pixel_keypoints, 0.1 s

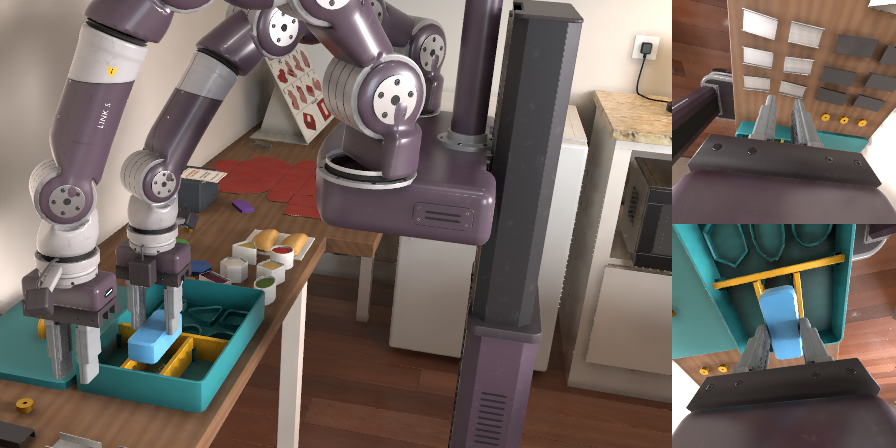R -265 143 1151, -6 93 37, 98 13 -18, 43. L -312 172 938, -6 93 36, -98 -13 18, 24. Base. Camera 669, 6 -93 -37

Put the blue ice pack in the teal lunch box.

R318535501303642500337650501 L234577500 B500500500
